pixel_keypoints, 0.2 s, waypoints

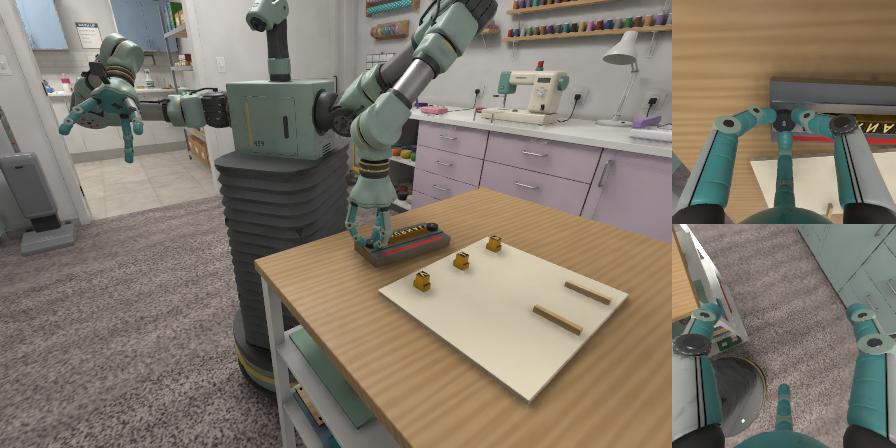R -502 -189 731, 9 95 -29, -92 19 34, 142, tips 0 -82 147, 71 41 147, -71 41 147. L 78 35 716, 1 90 43, 50 -38 78, 21, tips 0 18 146, 15 -10 146, -17 -8 146. Base. Camera 1166, -1 -90 -43

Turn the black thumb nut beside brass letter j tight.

R283307500303357500253388500 L536445500539516504530529496t500503500i502499500m498499500 B500500500
